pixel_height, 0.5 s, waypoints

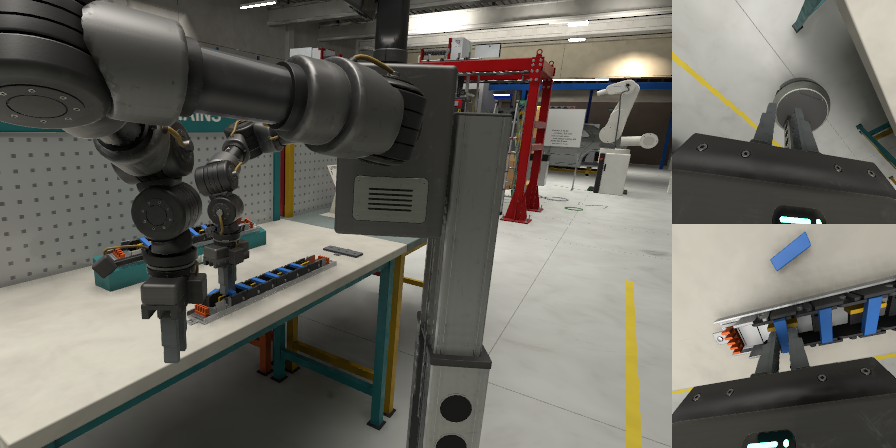R -263 424 1020, 0 100 0, 56 0 83, 14. L -223 331 562, -1 100 0, -6 0 100, 22. Base. Camera 476, 1 23 97, 100 -4 0

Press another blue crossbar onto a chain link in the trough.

R227290046500500500486 L175347146
